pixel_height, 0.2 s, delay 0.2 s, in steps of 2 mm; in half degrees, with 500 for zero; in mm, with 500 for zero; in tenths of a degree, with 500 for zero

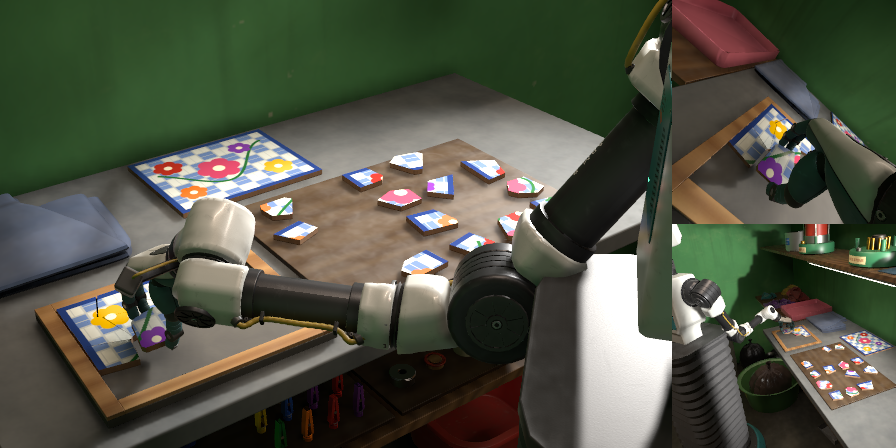R -232 695 973, -10 99 12, -67 -15 73, 55, tips 15 12 124, 24 82 125, 7 83 125, -10 42 56, -22 41 51. Base. Camera 1599, 0 49 87, 100 1 0

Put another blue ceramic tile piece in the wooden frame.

R153324451500501500485t500509499i500497500m500495499r500500500l500500500 B500500500
